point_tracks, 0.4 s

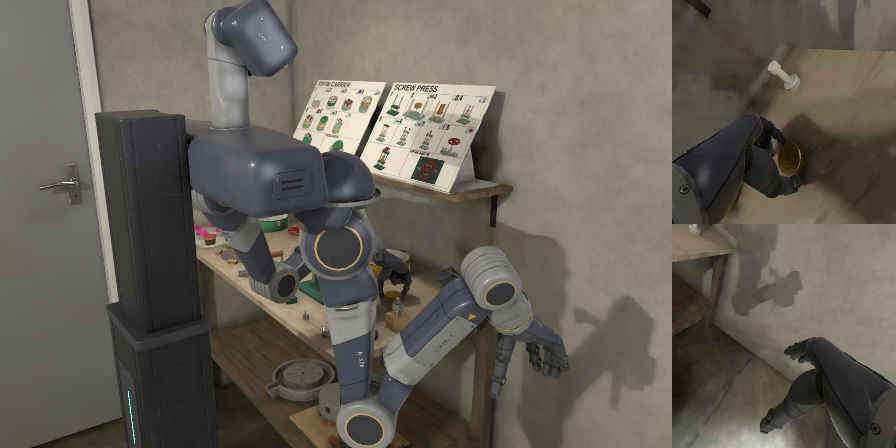R 297 250 895, 1 96 28, 80 -17 57, 96, tips 15 -12 123, 21 106 124, 4 106 125, -13 107 122, -28 104 102. L 166 198 1598, -2 91 42, -95 12 -30, 36, tips 15 -11 124, 15 -81 125, 6 -44 75, -10 -40 66, -21 -39 60. Base. Camera 656, -1 -96 -28
0: (524.6, 309.0, 0.861)
1: (495.3, 389.2, 0.862)
2: (539.2, 365.4, 0.928)
3: (0.015, -0.012, 0.123)
4: (0.021, 0.106, 0.124)
5: (0.004, 0.106, 0.125)
6: (-0.013, 0.107, 0.122)
7: (-0.028, 0.104, 0.102)
10: (395.3, 254.8, 1.547)
11: (383.5, 292.8, 1.590)
12: (401.3, 289.8, 1.606)
13: (0.015, -0.011, 0.124)
14: (0.015, -0.081, 0.125)
15: (0.006, -0.044, 0.075)
16: (-0.010, -0.040, 0.066)
17: (-0.021, -0.039, 0.060)
base: (0.000, 0.000, 0.000)

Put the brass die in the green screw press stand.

0: (524.6, 309.1, 0.861)
1: (495.4, 389.3, 0.862)
2: (539.2, 365.4, 0.928)
10: (395.2, 255.8, 1.548)
11: (386.9, 293.2, 1.593)
12: (397.9, 291.4, 1.603)
13: (0.015, -0.020, 0.124)
14: (0.016, -0.069, 0.125)
15: (0.006, -0.044, 0.074)
16: (-0.010, -0.040, 0.065)
17: (-0.021, -0.039, 0.059)
